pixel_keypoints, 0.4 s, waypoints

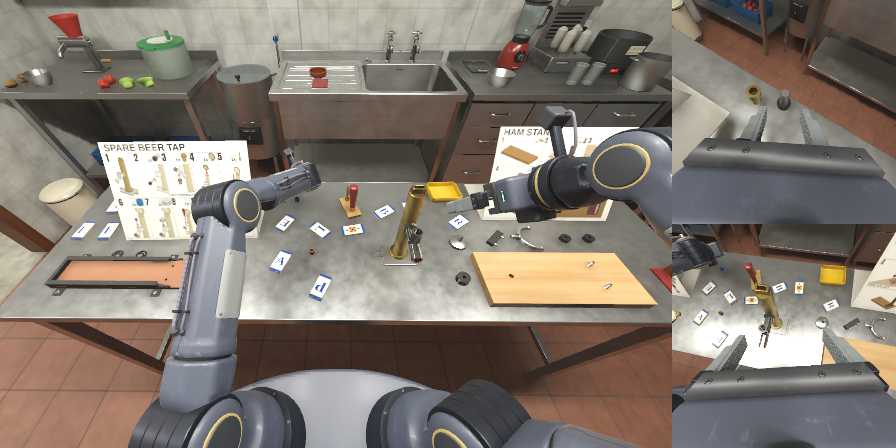R 268 -42 467, -16 7 98, 97 -19 17, 110. L -165 -152 936, -37 -8 93, 88 -37 32, 49. Base. Head 0 49. Camera 658, 0 -66 -75

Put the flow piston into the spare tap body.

R708444501 L459435559459434550445441555 B500500500 E499500
